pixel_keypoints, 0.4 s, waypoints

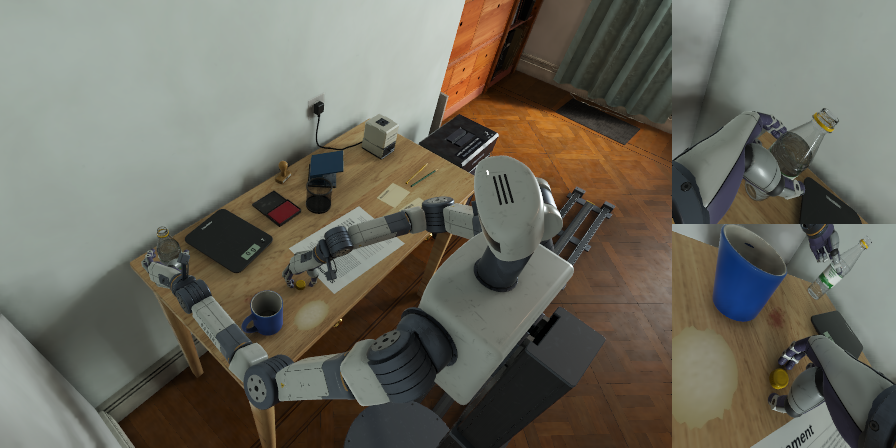R -110 188 1350, -7 67 74, -100 -5 -5, 46, tips 15 16 124, 24 77 125, 6 78 125, -10 40 67, -21 39 60. L -495 88 1259, -11 -46 88, 99 -3 12, 80, tips 15 1 124, 23 -94 125, 7 -95 125, -10 -40 66, -21 -39 59. Base. Camera 1145, 7 -67 -73

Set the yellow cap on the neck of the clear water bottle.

R465554503476589503453587503t500500500i500500500m500499499r500500499l500500500 L324576504353541504315543503t500501500i500500500m500500500r500500500l500500500 B500500500
